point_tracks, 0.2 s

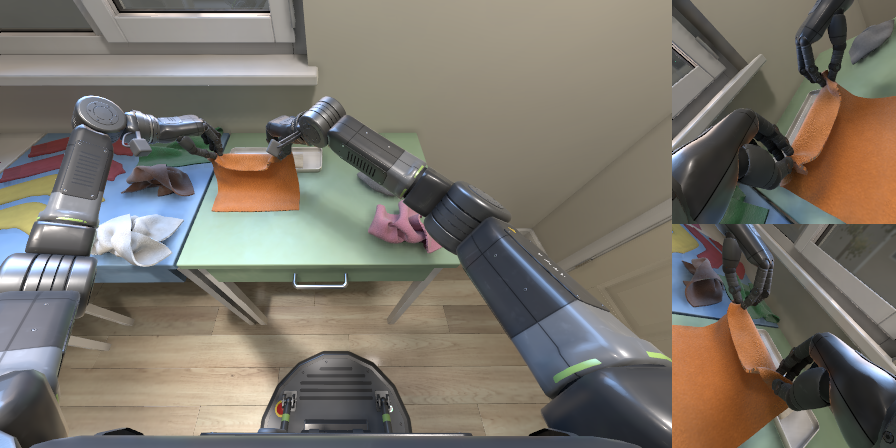R -149 -186 632, -23 38 90, -67 -73 13, 2, tips 19 43 123, 20 60 126, 4 60 125, -13 54 121, -28 56 110. L -324 -188 632, 22 37 90, -67 73 -14, 0, tips 14 -42 122, 21 -57 125, 4 -56 124, -13 -52 122, -28 -55 109. Base. Head 0 48. Camera 1291, 0 -58 -82
0: (280.1, 118.6, 0.525)
1: (282.0, 156.1, 0.631)
2: (276.7, 150.5, 0.634)
3: (0.019, 0.043, 0.123)
4: (0.020, 0.060, 0.126)
5: (0.004, 0.060, 0.125)
6: (-0.013, 0.054, 0.121)
7: (-0.028, 0.056, 0.110)
10: (176.7, 117.9, 0.524)
11: (210.9, 155.2, 0.630)
12: (216.5, 150.1, 0.633)
13: (0.014, -0.042, 0.122)
14: (0.021, -0.057, 0.125)
15: (0.004, -0.056, 0.124)
16: (-0.013, -0.052, 0.122)
17: (-0.028, -0.055, 0.109)
base: (0.000, 0.000, 0.000)
head: (0.001, 0.837)

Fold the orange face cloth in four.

0: (281.1, 119.4, 0.535)
1: (282.6, 155.8, 0.641)
2: (277.8, 150.7, 0.644)
3: (0.017, 0.054, 0.118)
4: (0.020, 0.051, 0.122)
5: (0.004, 0.055, 0.123)
10: (179.7, 118.7, 0.534)
11: (212.8, 155.2, 0.640)
12: (218.3, 150.2, 0.643)
13: (0.017, -0.052, 0.118)
14: (0.021, -0.049, 0.122)
15: (0.004, -0.054, 0.123)
head: (0.003, 0.837)
